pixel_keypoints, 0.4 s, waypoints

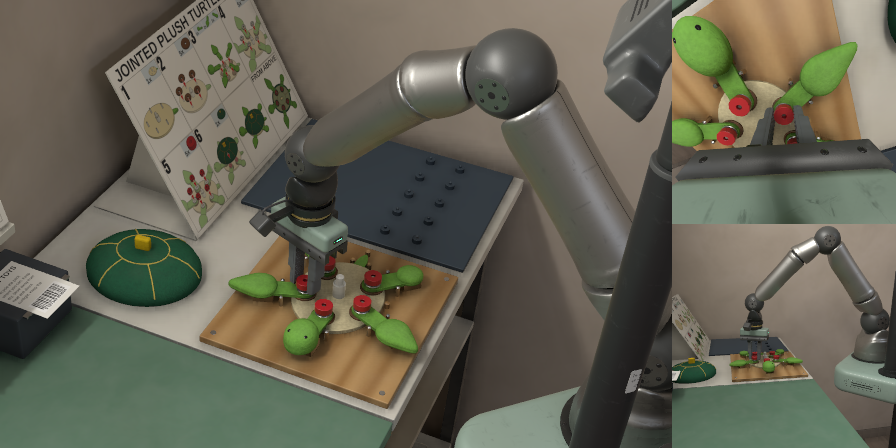R -45 82 1648, -7 79 61, -73 -46 52, 25. Base. Camera 1104, 6 -79 -61

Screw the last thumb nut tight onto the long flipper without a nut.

R473484500468588502469574498
